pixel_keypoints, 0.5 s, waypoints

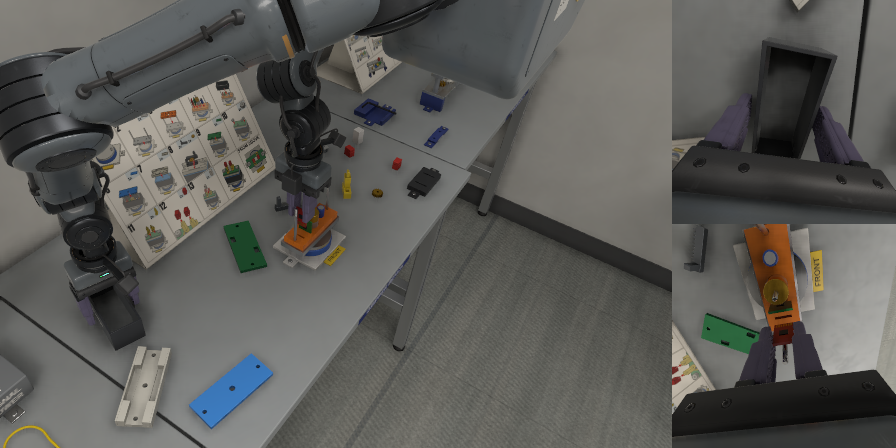R -67 -25 1077, -7 71 70, 84 42 -34, 23. L -402 145 986, -9 72 69, -78 38 -50, 70. Base. Camera 858, 8 -72 -69

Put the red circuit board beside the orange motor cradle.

R466422514456486511470497514 L262551500 B500500500
